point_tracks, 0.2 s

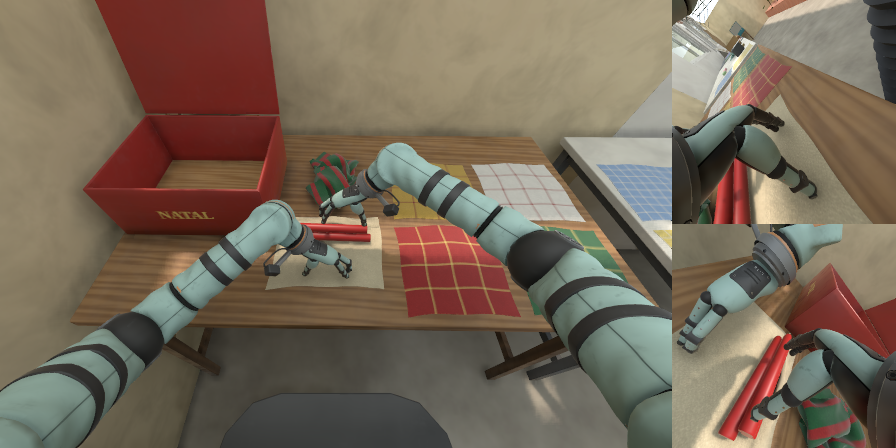R 19 -7 666, 0 63 78, -99 -10 8, 81, tips 13 -10 103, 18 89 104, 3 90 105. L -23 117 646, 0 63 78, -100 0 1, 81, tips 12 11 103, 18 -88 105, 3 -90 105. Base. Head 0 46. Camera 1397, 0 -63 -78
0: (343.9, 184.0, 0.572)
1: (363.3, 222.2, 0.662)
2: (322.5, 218.1, 0.670)
3: (0.013, -0.010, 0.103)
4: (0.018, 0.089, 0.104)
5: (0.003, 0.090, 0.105)
10: (323.4, 243.3, 0.553)
11: (304.1, 272.0, 0.646)
12: (346.4, 272.3, 0.646)
13: (0.012, 0.011, 0.103)
14: (0.018, -0.088, 0.105)
15: (0.003, -0.090, 0.105)
base: (0.000, 0.000, 0.000)
head: (0.001, 0.799)

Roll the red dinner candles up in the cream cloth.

0: (343.6, 184.0, 0.573)
1: (363.0, 222.2, 0.662)
2: (322.2, 218.2, 0.670)
10: (323.8, 244.2, 0.555)
11: (304.5, 272.8, 0.648)
12: (346.7, 272.9, 0.648)
13: (0.013, 0.011, 0.103)
14: (0.018, -0.089, 0.104)
15: (0.004, -0.089, 0.105)
